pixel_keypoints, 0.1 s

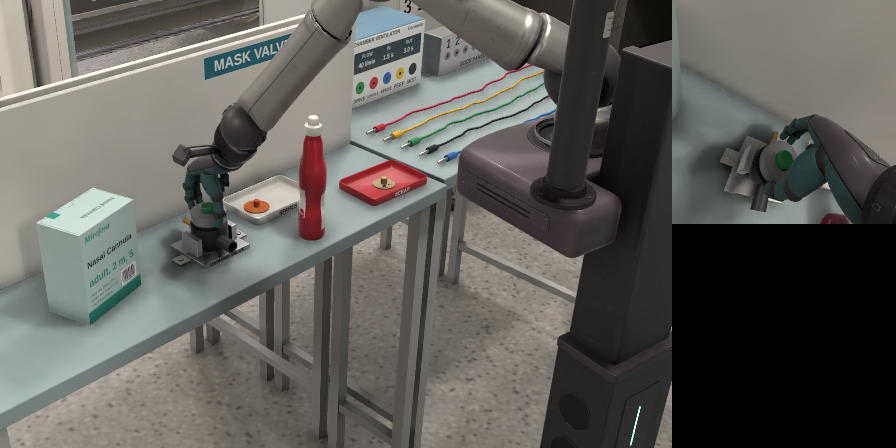R -233 -23 1662, -3 86 50, -59 -42 69, 68, tips 15 5 124, 24 87 126, 6 87 126, -10 40 62, -22 40 55. Base. Camera 1784, 3 -87 -50

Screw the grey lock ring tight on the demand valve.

R370392501392490509353474491t499502500i500500500m500500500r500500502l500500502 B500500500
